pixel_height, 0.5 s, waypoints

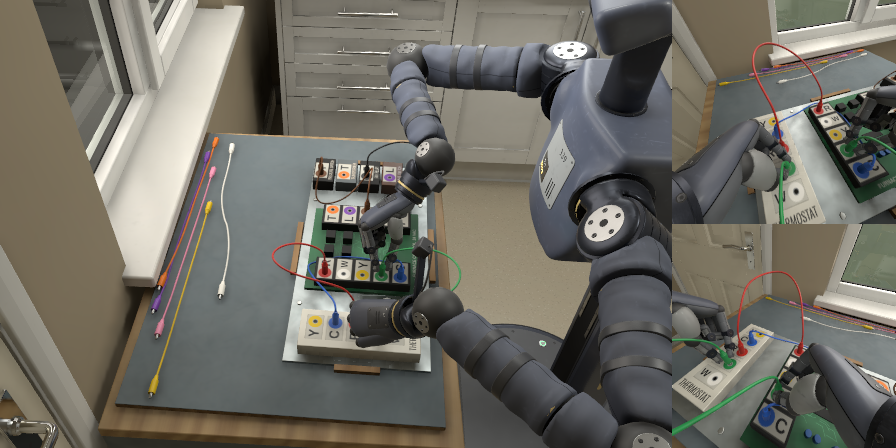R 90 902 782, 4 86 -51, -100 0 -7, 0, tips 15 35 125, 16 55 126, 6 45 62, -11 43 56, -22 42 51. L 75 901 659, 15 86 49, 99 -13 -8, 0, tips 4 -38 123, 16 -54 125, 7 -45 62, -11 -43 56, -22 -42 51. Base. Camera 977, 0 71 70, 100 -1 0

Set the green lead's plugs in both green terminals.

R380266065500500500499t503526490i505474489m500500500r500500500l500500500 L375320067t515477491i504520491r500500500l500500500 B500500500
